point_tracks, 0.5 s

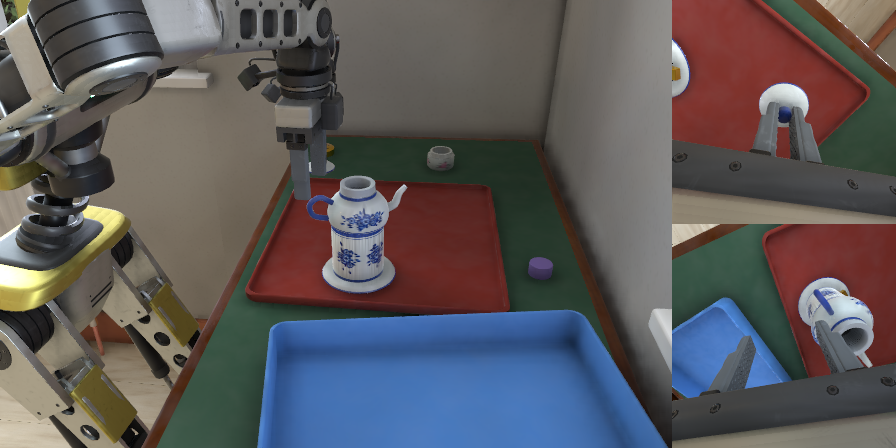R -35 -63 813, 4 87 50, 25 -49 84, 67. L -30 -128 1099, 3 87 50, -21 -48 85, 14. Base. Camera 563, -3 -87 -49
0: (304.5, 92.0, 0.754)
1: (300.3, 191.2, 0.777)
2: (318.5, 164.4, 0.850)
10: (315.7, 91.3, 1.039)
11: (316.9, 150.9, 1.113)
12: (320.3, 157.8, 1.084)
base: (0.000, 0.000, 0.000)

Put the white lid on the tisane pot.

0: (228.9, 116.6, 0.675)
1: (226.0, 226.1, 0.698)
2: (253.2, 193.5, 0.771)
10: (331.2, 65.5, 0.920)
11: (332.2, 135.9, 0.988)
12: (334.8, 140.1, 0.971)
